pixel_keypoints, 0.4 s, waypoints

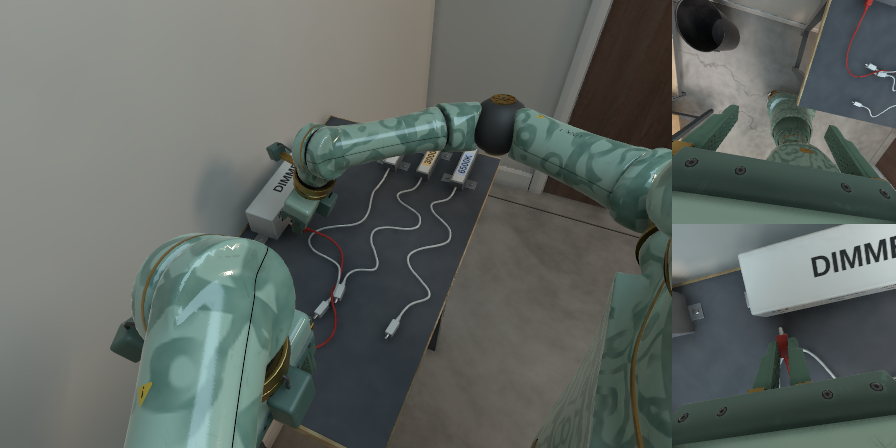R -66 -1 915, -22 53 82, 43 -70 56, 12. L -57 177 444, 6 64 77, 43 -71 55, 110. Base. Camera 743, -7 -64 -77

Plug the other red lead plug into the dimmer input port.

R466434514453496516458484509 L410708500
